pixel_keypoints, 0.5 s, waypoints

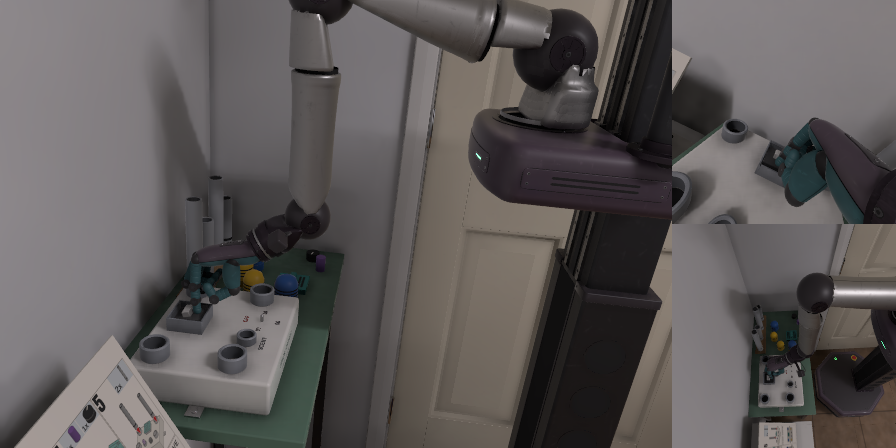R -230 138 916, -38 92 12, -93 -37 -5, 0, tips 21 44 80, 17 47 124, 6 44 74, -10 41 66, -22 39 60. Base. Camera 584, 8 -92 -38

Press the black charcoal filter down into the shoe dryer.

R389538507371640508360633508t500500500i499505501m500500500r500500500l500500500 B500500500
